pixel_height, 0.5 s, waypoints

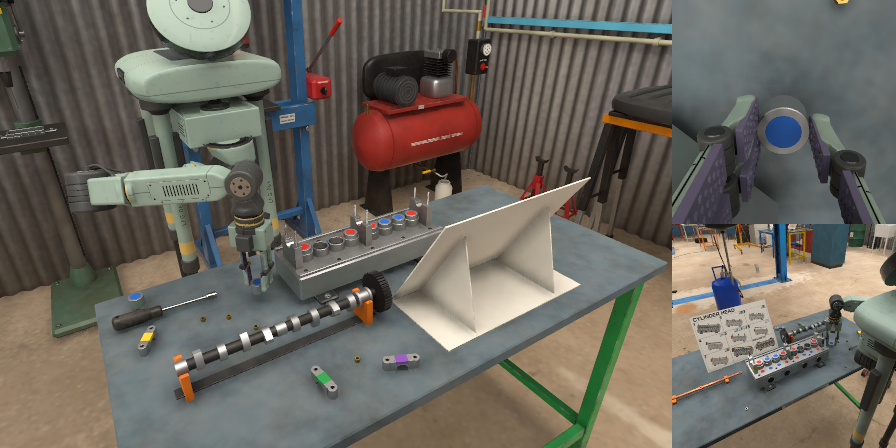R -201 595 862, 0 100 0, -97 0 25, 33. Base. Camera 652, -1 47 88, 100 3 0

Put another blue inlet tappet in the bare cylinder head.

R256227186501525500496 B500500500
